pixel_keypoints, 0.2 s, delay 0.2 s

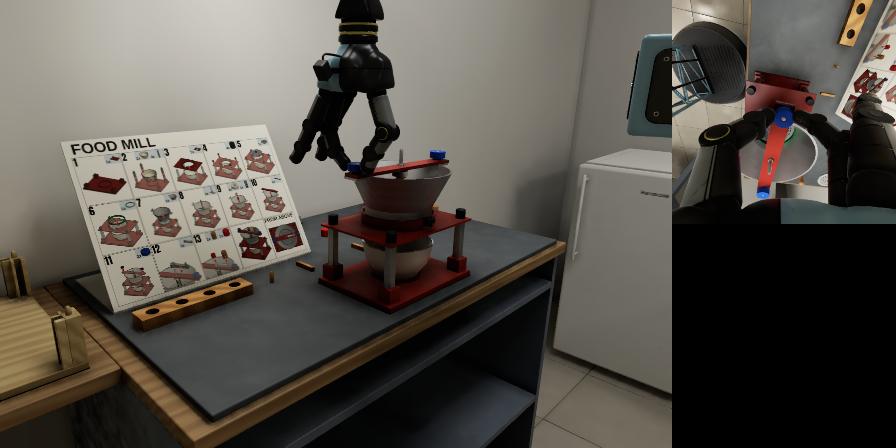R 32 -106 817, -1 96 30, -79 -19 59, 22, tips 0 -24 175, 30 103 174, 0 22 177, -30 97 176. Base. Camera 393, 0 -96 -29

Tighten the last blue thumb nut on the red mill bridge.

R520286500522402501514398499t500521491i500506496m500468485r500500500 B500500500
